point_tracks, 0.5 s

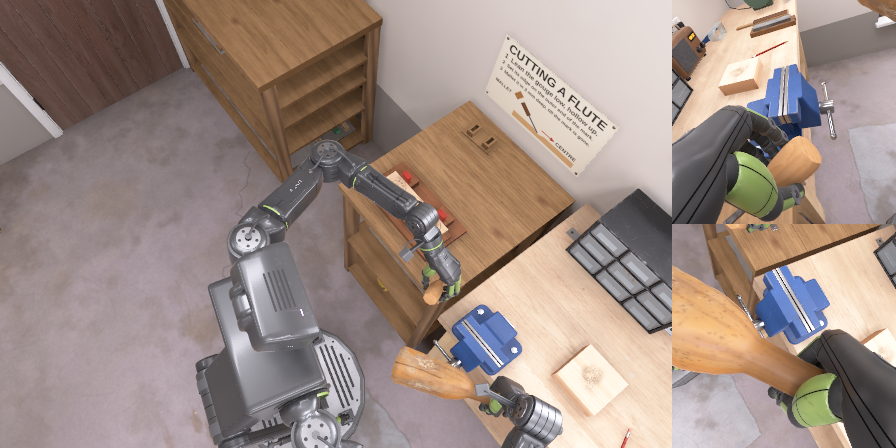R 336 412 1093, -28 66 70, 36 -60 71, 0, tips 14 47 121, 21 45 123, 5 43 121, -13 47 122, -27 47 108. L 260 177 1284, -12 66 74, -81 -49 30, 32, tips 16 -23 124, 22 -71 125, 4 -70 125, -13 -65 121, -27 -67 109. Base. Camera 2278, -2 -42 -91
0: (513.3, 383.5, 1.009)
1: (484.1, 410.5, 1.085)
2: (485.3, 402.8, 1.100)
3: (0.014, 0.047, 0.121)
4: (0.021, 0.045, 0.123)
5: (0.005, 0.043, 0.121)
6: (-0.013, 0.047, 0.122)
7: (-0.027, 0.047, 0.108)
10: (447.0, 262.8, 1.195)
11: (425.0, 284.8, 1.292)
12: (442.3, 295.3, 1.276)
13: (0.016, -0.023, 0.124)
14: (0.022, -0.071, 0.125)
15: (0.004, -0.070, 0.125)
16: (-0.013, -0.065, 0.121)
17: (-0.027, -0.067, 0.109)
base: (0.000, 0.000, 0.000)

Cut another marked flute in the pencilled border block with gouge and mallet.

0: (515.9, 388.3, 1.003)
1: (485.4, 414.5, 1.080)
2: (486.7, 406.6, 1.094)
3: (0.025, 0.082, 0.098)
4: (0.017, 0.013, 0.101)
5: (0.005, 0.036, 0.117)
10: (444.7, 265.5, 1.177)
11: (424.1, 292.7, 1.264)
12: (437.3, 299.2, 1.254)
13: (0.018, -0.059, 0.110)
14: (0.021, -0.050, 0.119)
15: (0.005, -0.058, 0.121)
16: (-0.012, -0.061, 0.120)
17: (-0.028, -0.068, 0.109)
